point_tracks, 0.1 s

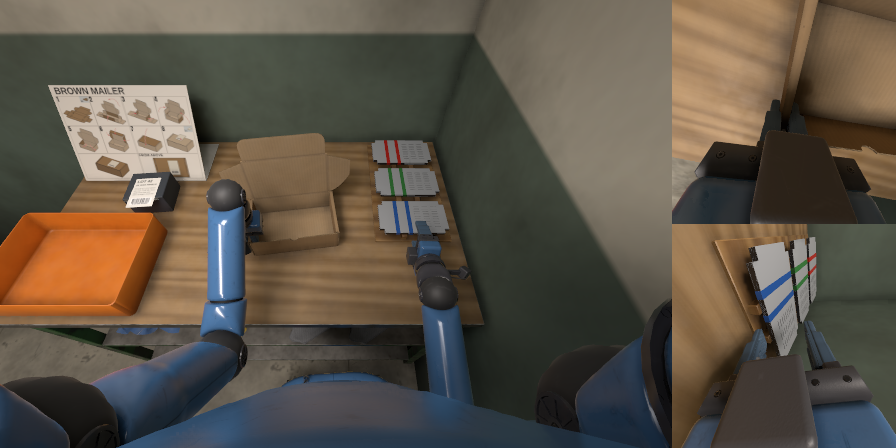R 232 30 788, 7 -53 84, 0 -85 -53, 56. L -238 47 804, -2 47 88, 99 -11 8, 13. Base. Head -3 56. Camera 1565, 0 -56 -83
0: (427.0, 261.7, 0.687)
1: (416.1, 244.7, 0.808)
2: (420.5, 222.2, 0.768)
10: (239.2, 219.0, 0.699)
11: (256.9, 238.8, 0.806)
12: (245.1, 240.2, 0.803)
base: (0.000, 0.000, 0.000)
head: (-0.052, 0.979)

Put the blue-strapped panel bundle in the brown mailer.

0: (426.4, 261.3, 0.693)
1: (415.7, 244.6, 0.814)
2: (420.0, 222.2, 0.774)
10: (239.3, 219.0, 0.699)
11: (254.6, 239.1, 0.806)
12: (247.5, 239.9, 0.804)
